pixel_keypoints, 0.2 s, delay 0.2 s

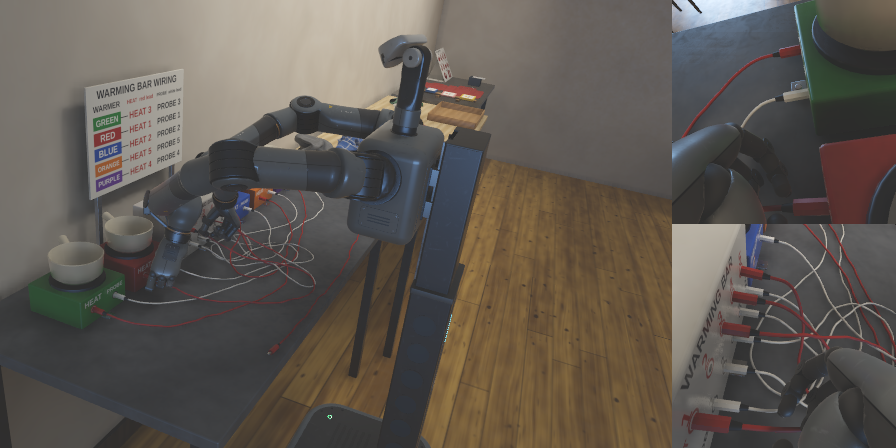R -355 38 1596, -60 78 20, 50 17 85, 8, tips 17 29 108, 25 64 109, 6 43 74, -13 40 66. L -461 149 1468, -36 61 70, 5 -74 67, 4, tips 12 -32 105, 25 -60 109, 6 -45 63, -14 -43 57. Base. Camera 827, 13 -90 -41

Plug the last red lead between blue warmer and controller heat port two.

R397469500370518502375520498t500500500i500500500m500501499r500500499 L342551494334582496331597493t504503502i500496500m500501509r500503509
